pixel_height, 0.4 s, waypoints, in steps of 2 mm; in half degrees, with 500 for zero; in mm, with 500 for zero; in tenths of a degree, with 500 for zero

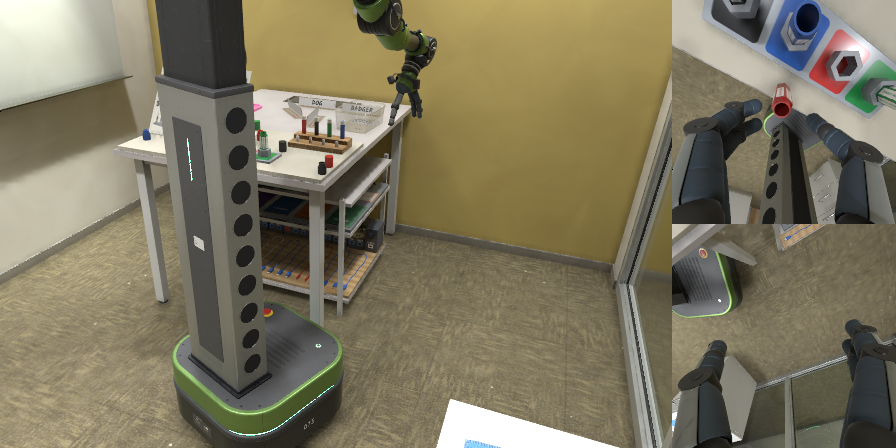R 242 483 1776, 0 100 0, 68 0 73, 126, tips 0 -75 146, 12 74 147, -12 74 147. L -418 555 1841, 0 100 0, 100 0 4, 48, tips 0 33 145, 12 -32 147, -12 -32 146. Base. Camera 1437, 1 45 89, 100 -2 0

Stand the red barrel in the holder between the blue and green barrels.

R404116477500500500500 L216136426501500500489t500494500i500507499m500506500 B500500500
